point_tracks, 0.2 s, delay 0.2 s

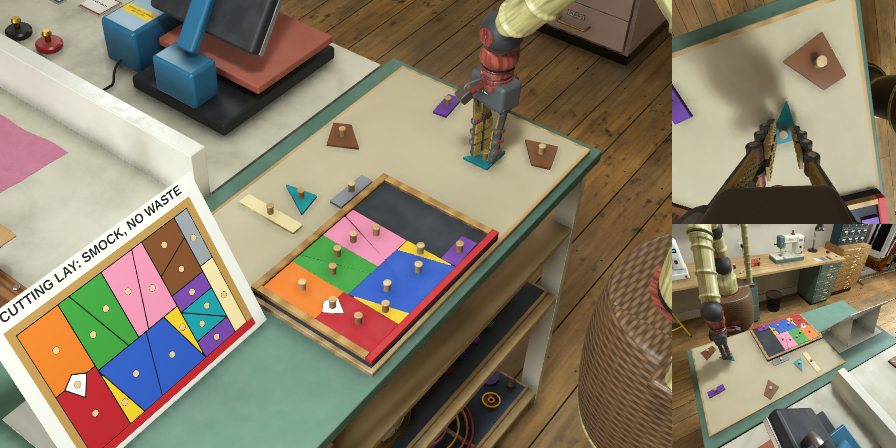R 304 -152 2043, 0 72 69, 60 56 -58, 25. Base. Camera 1354, -1 -72 -69
0: (492.5, 99.1, 1.960)
1: (478.7, 141.6, 2.056)
2: (493.8, 153.0, 2.030)
base: (0.000, 0.000, 0.000)

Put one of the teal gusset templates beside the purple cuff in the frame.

0: (492.1, 99.1, 1.960)
1: (482.4, 144.6, 2.049)
2: (489.2, 149.7, 2.037)
